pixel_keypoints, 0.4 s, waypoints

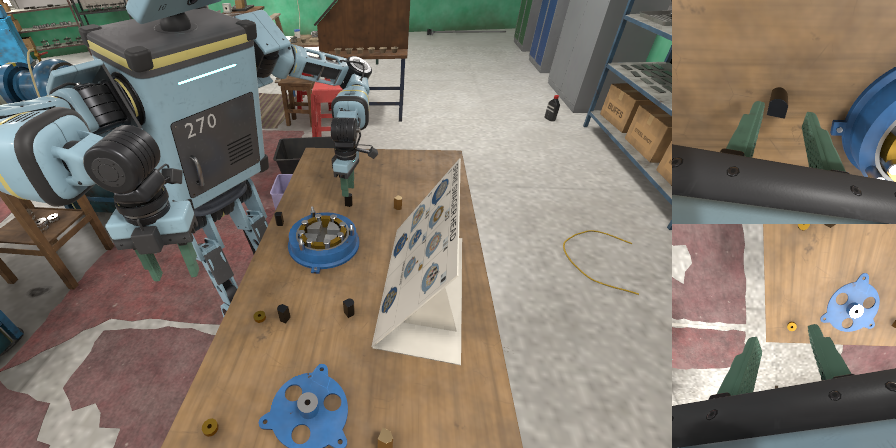R -269 77 626, 6 79 62, 99 -11 4, 51. L 40 -116 1236, 7 78 62, -37 60 -71, 42. Base. Camera 745, -6 -78 -62

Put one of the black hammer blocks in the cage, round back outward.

R313481500 L508401511507456511513442510 B500500500
